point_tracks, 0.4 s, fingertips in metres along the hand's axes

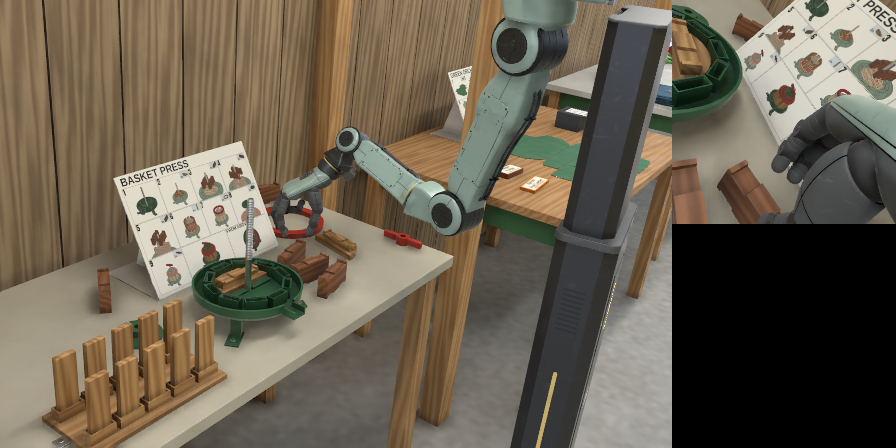R -99 14 1947, -9 94 33, -99 -6 -10, 42, tips 19 26 148, 30 87 150, 8 87 150, -14 49 80. Base. Camera 930, 8 -91 -41
0: (299.6, 183.3, 1.907)
1: (308.0, 229.1, 1.950)
2: (283.9, 227.6, 1.944)
3 thumb: (0.019, 0.026, 0.148)
4 index: (0.030, 0.087, 0.150)
5 middle: (0.008, 0.087, 0.150)
6 ring: (-0.014, 0.049, 0.080)
base: (0.000, 0.000, 0.000)

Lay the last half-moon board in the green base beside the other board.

0: (318.8, 177.6, 1.995)
1: (326.7, 218.7, 2.054)
2: (305.6, 221.2, 2.029)
3 thumb: (0.020, 0.026, 0.148)
4 index: (0.030, 0.086, 0.150)
5 middle: (0.008, 0.086, 0.150)
